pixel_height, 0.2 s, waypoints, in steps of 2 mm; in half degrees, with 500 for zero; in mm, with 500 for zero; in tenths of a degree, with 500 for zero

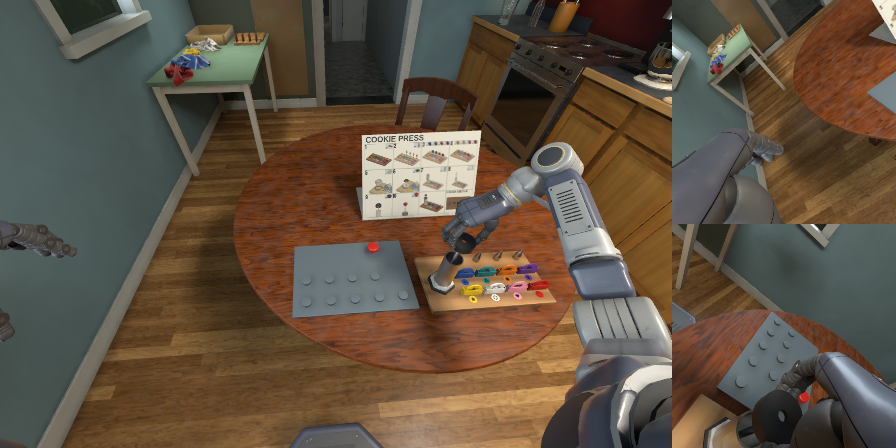R 313 505 415, -1 100 0, -100 -1 -7, 48, tips 15 15 124, 24 78 125, 6 79 125, -10 42 56, -22 42 51. L -391 309 179, 0 100 0, 8 0 -100, 96, tips 15 12 123, 21 -106 124, 4 -106 125, -13 -107 122, -28 -104 102. Base. Camera 1472, 0 73 68, 100 0 0

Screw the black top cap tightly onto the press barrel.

R461244477499500500485t502529493i498484497m500485496r500500500l500500500 L035285581500500500500 B500500500
